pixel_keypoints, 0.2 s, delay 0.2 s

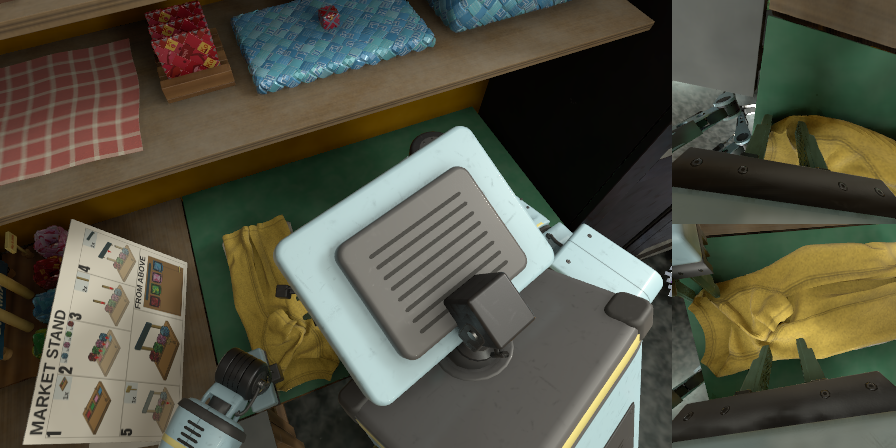R -68 181 920, -36 41 84, -36 -89 28, 34. L -141 354 920, 12 44 89, -36 -82 45, 33. Base. Camera 980, -4 -52 -86

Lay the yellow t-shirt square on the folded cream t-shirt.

R486599500 L420725503432720501438750504 B500500500
